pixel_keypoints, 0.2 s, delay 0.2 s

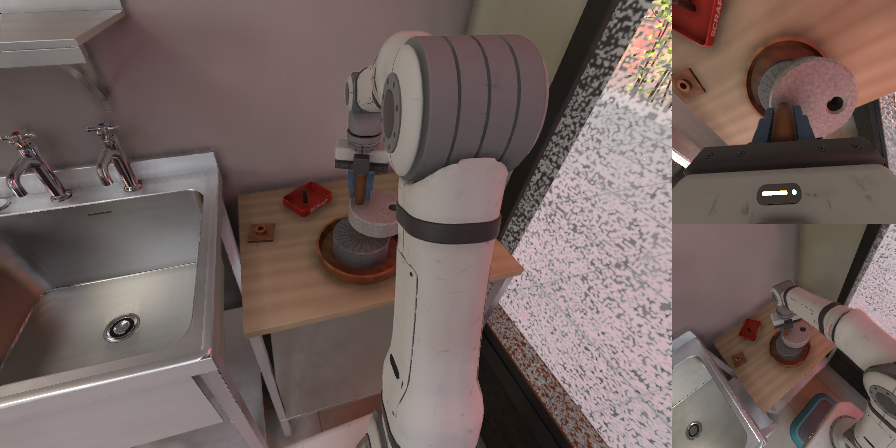R 55 -72 717, -1 75 66, 99 10 -10, 27. Base. Camera 1409, 0 -75 -66

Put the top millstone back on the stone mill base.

R507382496503453494512453497
